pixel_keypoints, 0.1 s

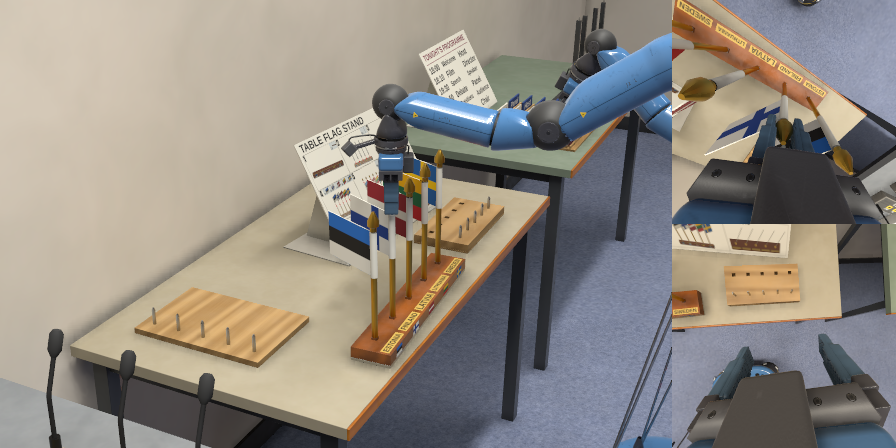R 558 -268 2522, -33 71 62, 37 -50 78, 94. L 116 -38 2094, 3 92 38, -8 38 -92, 24. Base. Camera 1865, -1 -92 -40

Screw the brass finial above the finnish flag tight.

R741284500 L554392500554481496554464505
